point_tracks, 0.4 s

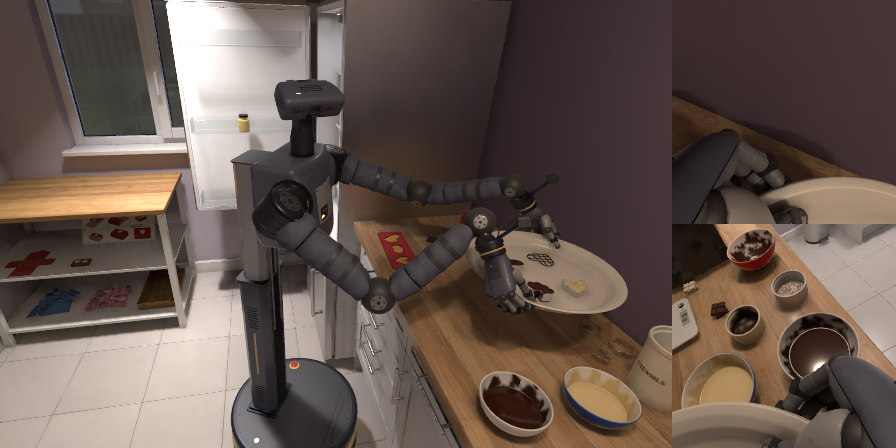R 455 188 901, 74 63 25, -42 71 -56, 0, tips 16 35 125, 21 48 119, 5 46 114, -12 50 118, -25 51 106. L 664 64 1158, 27 91 -33, -67 -7 -74, 0, tips 20 -38 124, 21 -50 121, 5 -49 114, -12 -50 118, -25 -51 105. Base. Camera 764, 2 -89 -45
0: (496.3, 272.8, 0.871)
1: (529.4, 299.6, 0.906)
2: (528.3, 306.7, 0.895)
3: (0.016, 0.035, 0.125)
4: (0.021, 0.048, 0.119)
5: (0.005, 0.046, 0.114)
6: (-0.012, 0.050, 0.118)
7: (-0.025, 0.051, 0.106)
10: (537.4, 208.7, 1.197)
11: (553.9, 244.2, 1.151)
12: (555.6, 244.4, 1.165)
13: (0.020, -0.038, 0.124)
14: (0.021, -0.050, 0.121)
15: (0.005, -0.049, 0.114)
16: (-0.012, -0.050, 0.118)
17: (-0.025, -0.051, 0.105)
base: (0.000, 0.000, 0.000)

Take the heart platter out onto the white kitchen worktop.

0: (494.9, 274.7, 0.875)
1: (527.5, 301.4, 0.911)
2: (526.5, 308.5, 0.899)
3: (0.017, 0.075, 0.105)
4: (0.019, 0.030, 0.107)
5: (0.006, 0.031, 0.100)
6: (-0.012, 0.049, 0.118)
7: (-0.025, 0.050, 0.105)
10: (534.3, 209.7, 1.201)
11: (551.1, 245.0, 1.155)
12: (552.7, 245.1, 1.170)
13: (0.024, -0.078, 0.099)
14: (0.019, -0.034, 0.111)
15: (0.005, -0.032, 0.098)
